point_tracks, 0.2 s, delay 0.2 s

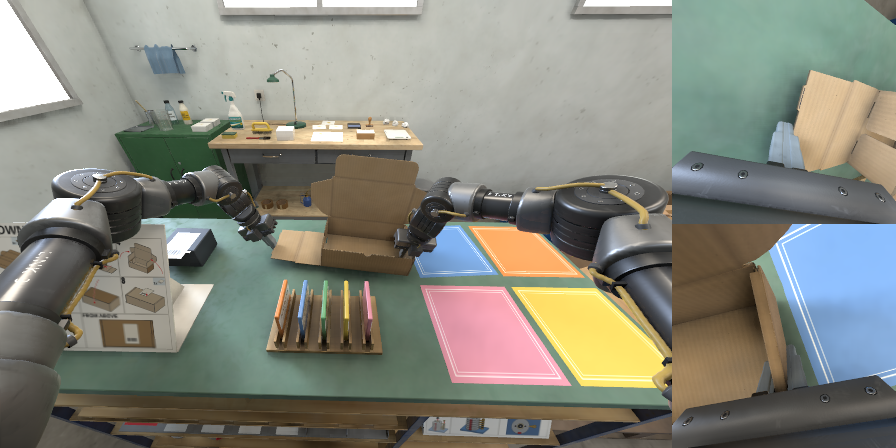R 229 99 748, -4 53 85, 99 11 -3, 9. L -210 77 775, 41 68 61, 91 -27 -32, 0. Base. Head 6 38. Camera 561, 0 -79 -62
0: (416.2, 235.5, 0.646)
1: (399.5, 252.4, 0.748)
2: (408.2, 253.4, 0.747)
10: (252.0, 221.4, 0.702)
11: (276.5, 244.5, 0.772)
12: (271.7, 245.8, 0.778)
base: (0.000, 0.000, 0.000)
head: (0.104, 0.664)

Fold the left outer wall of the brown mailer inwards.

0: (411.9, 238.7, 0.654)
1: (400.0, 255.1, 0.757)
2: (406.0, 255.4, 0.755)
10: (252.5, 210.6, 0.675)
11: (283.7, 232.9, 0.740)
12: (269.1, 237.6, 0.760)
